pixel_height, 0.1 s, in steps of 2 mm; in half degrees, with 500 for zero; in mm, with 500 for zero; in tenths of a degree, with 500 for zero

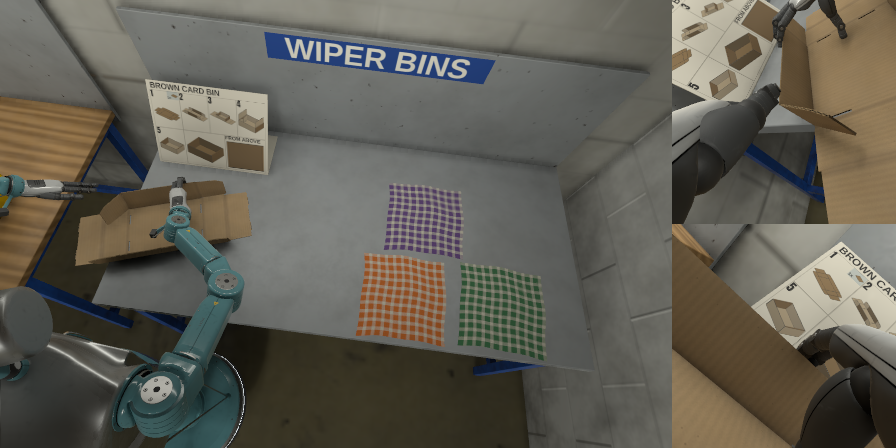R -487 1119 633, -9 91 41, -19 -42 89, 96, tips 14 -20 117, 21 114 117, 4 115 117. L -826 1049 569, 5 100 -7, -80 0 -60, 26, tips 55 -104 74, 26 -139 102, 4 -150 106. Base. Camera 1978, 4 90 44, 100 -5 0

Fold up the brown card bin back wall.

R185202425506500501499t502518506i500490504m500496502 L067204464500500500501t500500500i501495494m500497496 B500500500
